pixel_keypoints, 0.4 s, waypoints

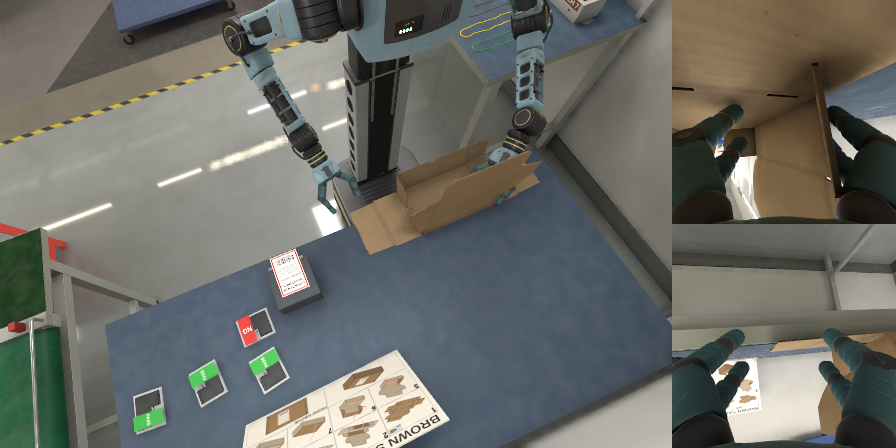R 24 -71 1106, 53 81 25, 82 -56 7, 73, tips 19 -45 131, 19 45 132, -19 45 131, -19 -45 132. L 442 -94 1071, -42 86 31, 76 51 -40, 77, tips 18 47 131, 19 -46 131, -19 -47 131, -19 47 131. Base. Camera 1811, -7 -39 -92

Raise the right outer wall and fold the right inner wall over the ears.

R496437583497497541525477545t500498500i500502500m500502500r500498500 L667398508663466504630442510t501500501i500497501m500500500r500497500 B500500500
